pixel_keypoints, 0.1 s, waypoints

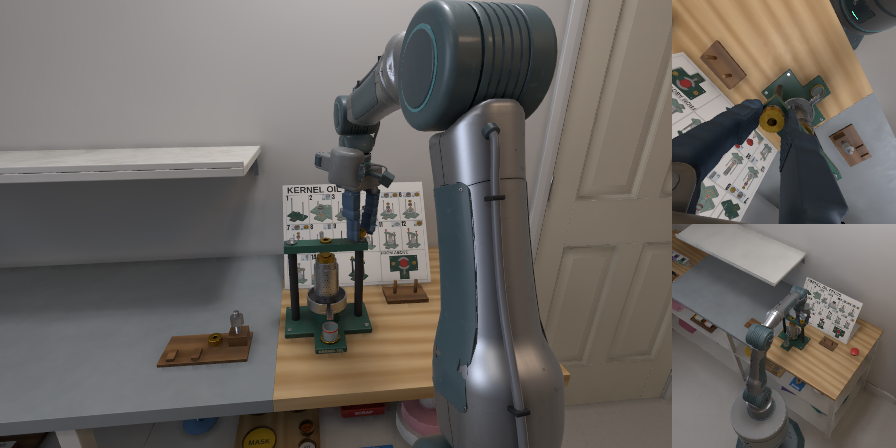R 41 21 766, 1 94 35, -75 24 -61, 28. Base. Camera 515, -1 -94 -35

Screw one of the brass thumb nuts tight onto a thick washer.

R517432503524510494509513514 B500501500
